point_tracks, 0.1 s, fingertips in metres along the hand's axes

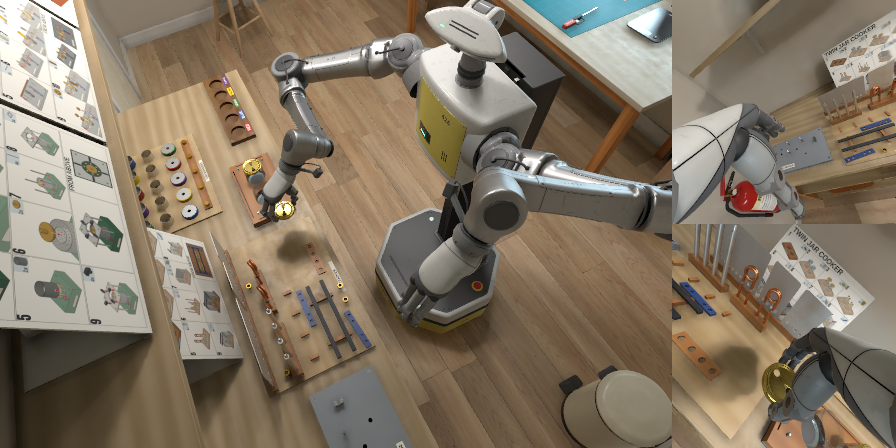R -161 -44 1329, 8 51 85, -78 57 -27, 60, tips 12 13 134, 26 88 135, 7 90 135, -12 47 60. L 174 127 815, 8 51 86, 76 -59 27, 104, tips 9 10 133, 25 -112 135, 6 -113 135, -11 -113 131. Base. Camera 2061, -8 -51 -85
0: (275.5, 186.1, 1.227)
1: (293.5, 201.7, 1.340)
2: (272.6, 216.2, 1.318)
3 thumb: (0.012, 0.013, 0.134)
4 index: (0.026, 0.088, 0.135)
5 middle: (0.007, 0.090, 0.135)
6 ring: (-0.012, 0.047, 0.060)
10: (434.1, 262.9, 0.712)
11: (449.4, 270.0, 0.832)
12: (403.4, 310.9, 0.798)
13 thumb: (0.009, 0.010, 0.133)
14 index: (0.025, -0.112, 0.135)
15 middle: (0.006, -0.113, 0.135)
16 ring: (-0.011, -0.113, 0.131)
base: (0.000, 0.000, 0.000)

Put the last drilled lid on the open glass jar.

0: (265.5, 174.6, 1.251)
1: (281.6, 191.5, 1.364)
2: (266.0, 204.2, 1.343)
3 thumb: (0.012, 0.031, 0.132)
4 index: (0.025, 0.079, 0.134)
5 middle: (0.006, 0.081, 0.134)
6 ring: (-0.011, 0.046, 0.060)
10: (434.2, 262.8, 0.712)
11: (449.6, 270.0, 0.832)
12: (403.6, 310.9, 0.798)
13 thumb: (0.008, 0.010, 0.133)
15 middle: (0.006, -0.112, 0.135)
